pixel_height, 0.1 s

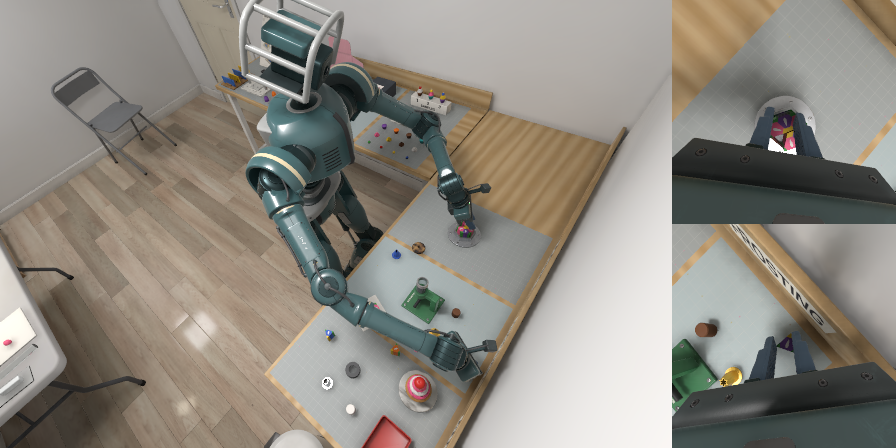R 220 972 231, 44 89 15, 35 -1 -94, 23. L 329 961 674, 43 90 -7, -18 1 -98, 28. Base. Camera 1024, -12 79 59, 99 15 0

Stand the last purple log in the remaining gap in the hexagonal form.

R470353078500502500495 L471216083500501500500
